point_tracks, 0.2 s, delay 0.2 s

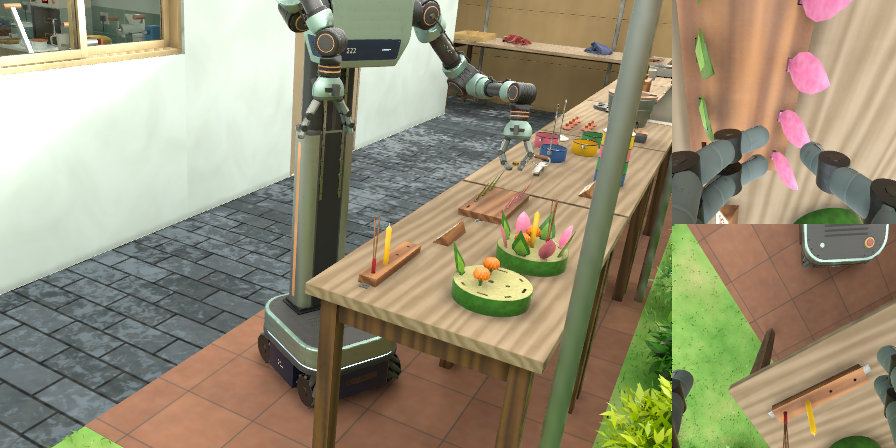R -27 -251 1814, -6 93 37, 84 -15 52, 126, tips 0 -75 146, 12 74 147, -12 74 147. L 588 -192 2220, -6 99 15, 91 12 -39, 22, tips 0 20 146, 12 -19 147, -12 -19 146. Base. Camera 763, 6 -93 -37
0: (327.5, 85.4, 1.769)
1: (301.5, 132.3, 1.776)
2: (347.5, 127.8, 1.852)
3: (0.000, -0.075, 0.146)
4: (0.012, 0.074, 0.147)
5: (-0.012, 0.074, 0.147)
10: (517.1, 128.0, 2.202)
11: (519.7, 165.2, 2.212)
12: (506.9, 164.1, 2.228)
13: (0.000, 0.020, 0.146)
14: (0.012, -0.019, 0.147)
15: (-0.012, -0.019, 0.146)
base: (0.000, 0.000, 0.000)

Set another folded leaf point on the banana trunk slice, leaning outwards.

0: (327.6, 85.2, 1.770)
1: (301.7, 132.0, 1.777)
2: (347.6, 127.6, 1.853)
10: (523.5, 134.1, 2.250)
11: (510.2, 168.4, 2.279)
12: (499.5, 162.3, 2.291)
